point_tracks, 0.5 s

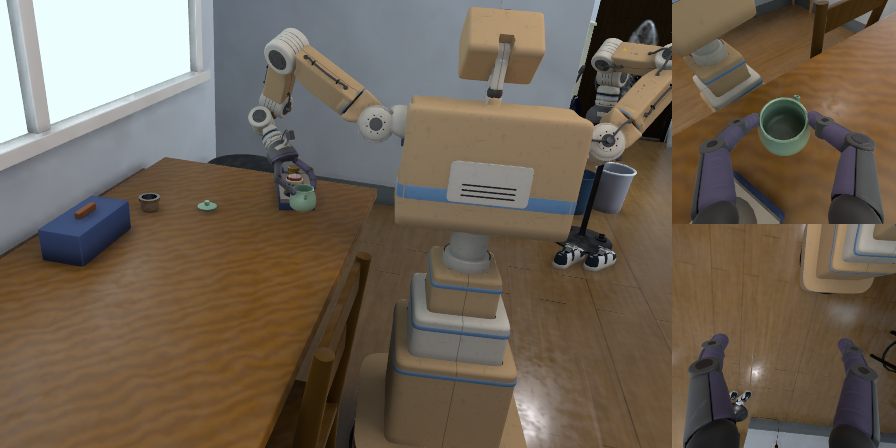R 781 -211 1755, -8 94 34, -99 -11 6, 126, tips 0 -74 146, 0 74 147. L -91 -98 1573, 50 82 -28, -74 24 -63, 52, tips 0 34 146, 0 -35 146. Base. Camera 698, 7 -90 -43
0: (602.2, 113.7, 1.715)
1: (617.4, 155.8, 1.751)
2: (568.3, 151.0, 1.760)
3: (0.000, -0.074, 0.146)
4: (0.000, 0.074, 0.147)
10: (280.2, 152.2, 1.606)
11: (290.8, 189.5, 1.550)
12: (311.5, 184.2, 1.595)
13: (0.000, 0.034, 0.146)
14: (0.000, -0.035, 0.146)
base: (0.000, 0.000, 0.000)

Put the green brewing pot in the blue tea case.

0: (602.1, 113.7, 1.715)
1: (617.4, 155.8, 1.751)
2: (568.2, 151.0, 1.760)
10: (281.7, 151.4, 1.605)
11: (306.1, 185.9, 1.574)
12: (316.2, 179.7, 1.621)
13: (0.000, 0.011, 0.139)
14: (0.000, -0.001, 0.135)
